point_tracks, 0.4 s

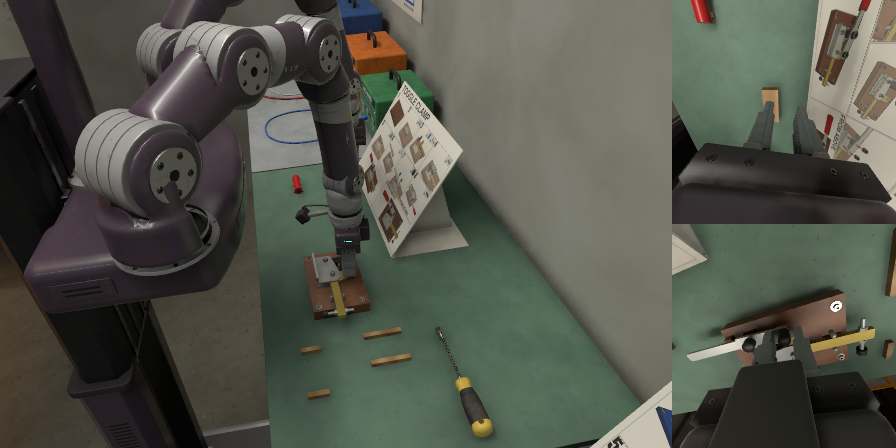R 27 90 1057, 6 79 60, 5 60 -80, 26. L 30 -145 1255, 6 81 59, 100 -4 -4, 28. Base. Camera 758, -6 -80 -59
0: (345.1, 220.5, 0.985)
1: (346.9, 257.7, 1.075)
2: (348.4, 271.9, 1.039)
10: (344.8, 123.3, 1.184)
11: (356.2, 166.1, 1.254)
12: (337.5, 166.9, 1.256)
base: (0.000, 0.000, 0.000)

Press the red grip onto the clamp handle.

0: (353.7, 217.0, 0.936)
1: (354.9, 256.2, 1.027)
2: (356.7, 271.1, 0.991)
10: (330.3, 123.4, 1.212)
11: (340.7, 161.6, 1.298)
12: (325.2, 169.8, 1.268)
